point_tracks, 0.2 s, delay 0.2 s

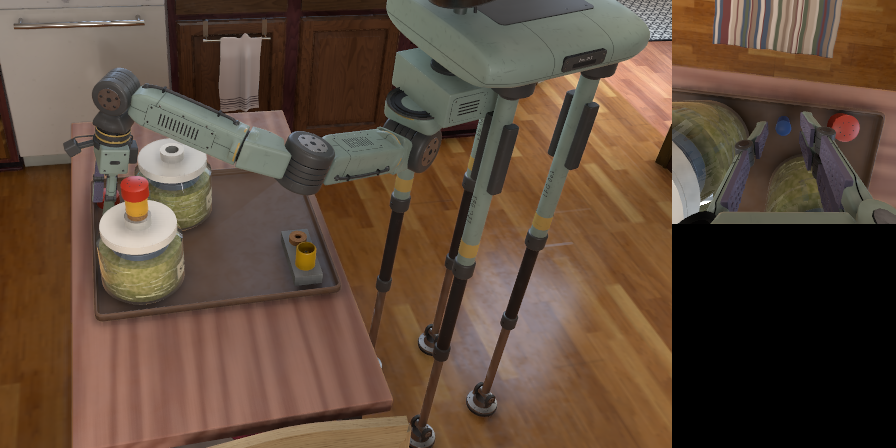R -454 -45 1511, -24 78 57, -36 -62 70, 40. Base. Camera 1060, 9 -77 -64
0: (110.3, 149.5, 1.442)
1: (108.0, 209.6, 1.490)
2: (103.4, 191.4, 1.532)
base: (0.000, 0.000, 0.000)

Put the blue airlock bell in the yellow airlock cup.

0: (111.0, 152.0, 1.445)
1: (108.4, 211.5, 1.493)
2: (104.0, 194.1, 1.533)
